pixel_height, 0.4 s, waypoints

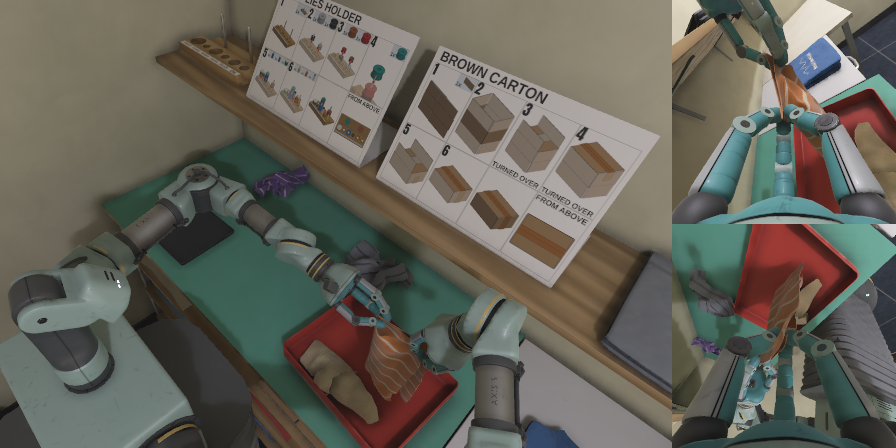R 215 748 402, -19 94 29, -74 5 -67, 0, tips 0 -10 148, 5 5 148, -5 5 148. L 142 766 483, 78 26 -57, -61 19 -76, 0, tips 0 8 148, 3 -6 148, -7 -5 148. Base. Camera 1043, 4 71 70, 100 -6 0

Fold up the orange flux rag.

R424355286500500500541t500530479i466478467m532480469 L381322265500500501541t500470479i468523468m535520468 B500500500
